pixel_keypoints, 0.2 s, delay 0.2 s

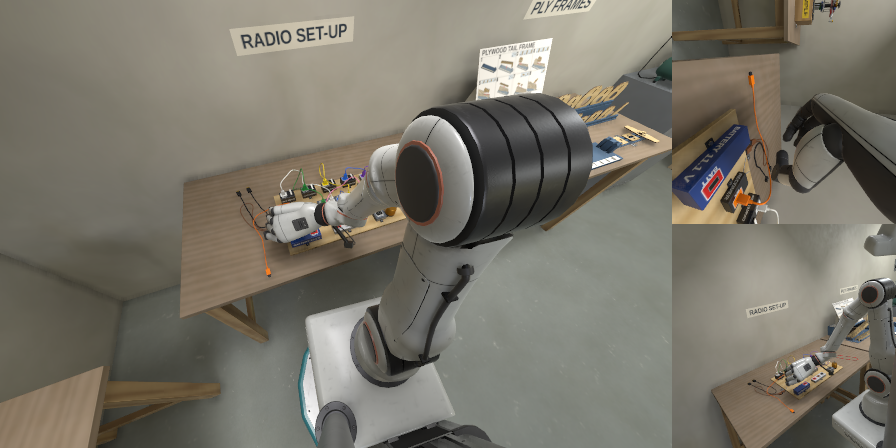R -185 -3 759, -49 -16 86, -82 42 -39, 8, tips 24 45 155, 25 88 156, 9 61 105, -14 58 94, -31 55 84. Base. Camera 715, 0 -58 -81

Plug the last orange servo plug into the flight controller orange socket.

R456508498450494501439501496t500500500i500500500m500500500r500500500l500500500 B479521500
